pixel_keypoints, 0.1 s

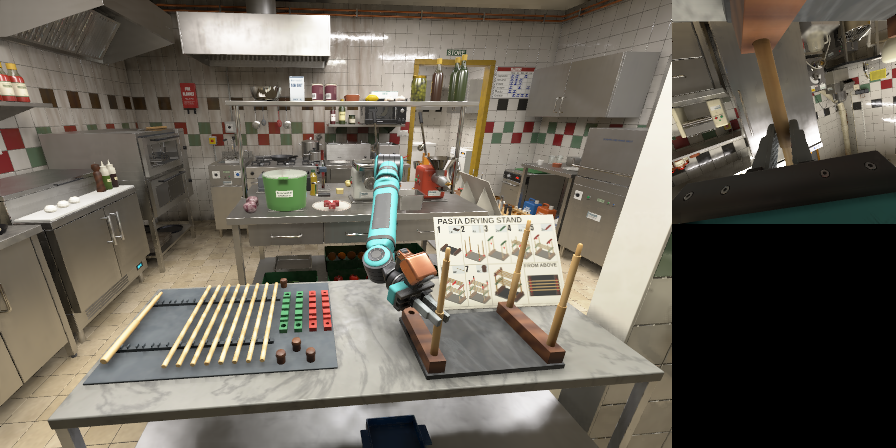R 235 213 686, 51 44 -74, 86 -18 48, 17. Base. Camera 589, 0 -94 -34

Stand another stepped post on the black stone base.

R567594503597644506606638501
